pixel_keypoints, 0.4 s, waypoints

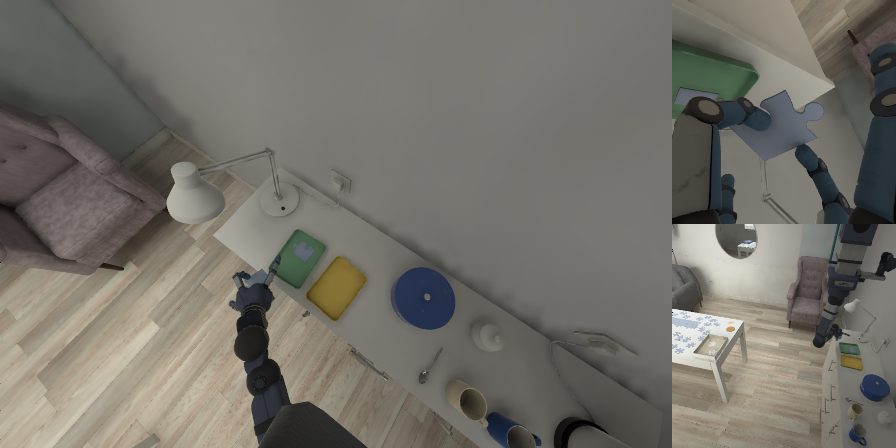R -259 179 716, -30 -32 90, -63 -64 -44, 39, tips 0 -28 133, 102 0 138, 1 27 133, -102 0 138. Base. Camera 926, 0 -36 -93

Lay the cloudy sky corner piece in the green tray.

R434590548441572541436556563t500502498i501500499m500495497r500500500 B500500500
